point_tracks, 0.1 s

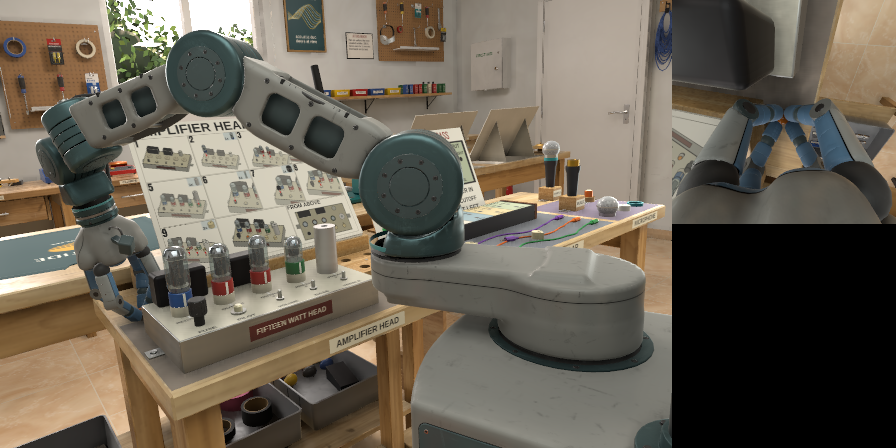R -326 137 802, 22 90 37, -97 18 13, 12, tips 0 -15 158, 14 0 157, 0 16 157, -17 0 158. Base. Camera 306, -7 -97 -22
0: (108.5, 241.3, 0.759)
1: (145.8, 304.6, 0.800)
2: (128.0, 307.8, 0.805)
3: (0.000, -0.015, 0.158)
4: (0.014, 0.000, 0.157)
5: (0.000, 0.016, 0.157)
6: (-0.017, 0.000, 0.158)
base: (0.000, 0.000, 0.000)

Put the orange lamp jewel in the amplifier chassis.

0: (103.8, 242.8, 0.751)
1: (138.3, 307.2, 0.794)
2: (127.0, 309.2, 0.796)
3: (0.000, -0.009, 0.155)
4: (0.008, 0.000, 0.154)
5: (0.000, 0.008, 0.154)
6: (-0.008, 0.000, 0.154)
